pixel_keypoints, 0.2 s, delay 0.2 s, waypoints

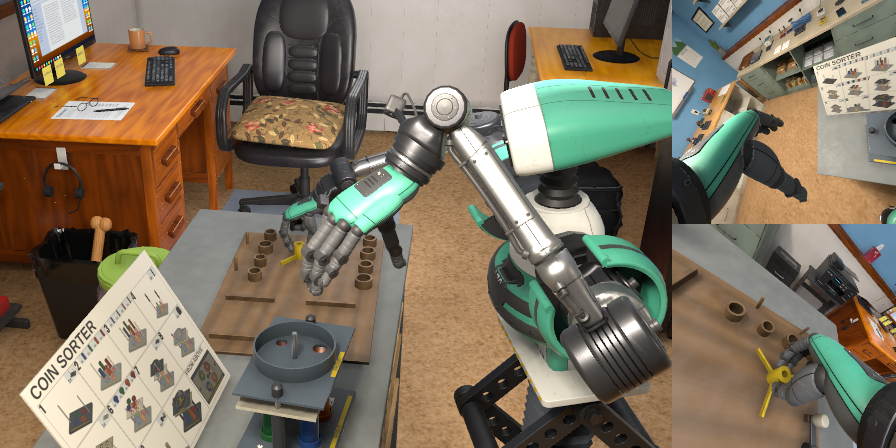R -89 53 1969, 0 89 45, -96 -13 25, 22, tips 15 28 125, 24 65 125, 6 65 125, -10 41 66, -22 39 59. L 24 54 994, -1 89 46, 93 -16 33, 96, tips 15 12 123, 21 -106 124, 4 -106 125, -13 -107 122, -28 -104 102. Base. Camera 977, 1 -89 -45

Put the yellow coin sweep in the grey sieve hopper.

R462464500470532500457529500t500499500i500496501m500500500r500500500l500501499 L520431499561553499474578499 B500499500
